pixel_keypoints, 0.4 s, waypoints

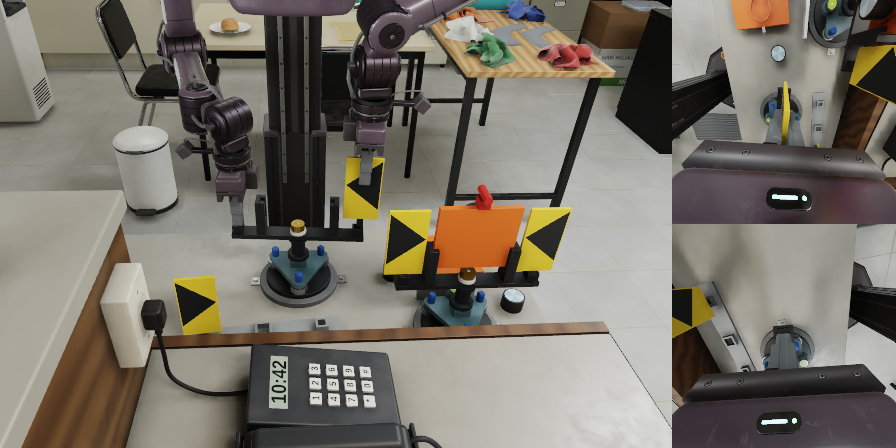R -192 -11 1046, -3 81 58, 1 -58 81, 0. L 53 -88 989, -5 81 58, -1 58 -82, 5. Base. Camera 764, 3 -81 -58

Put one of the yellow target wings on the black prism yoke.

R397411501 L532342504527436506527428501 B500500500
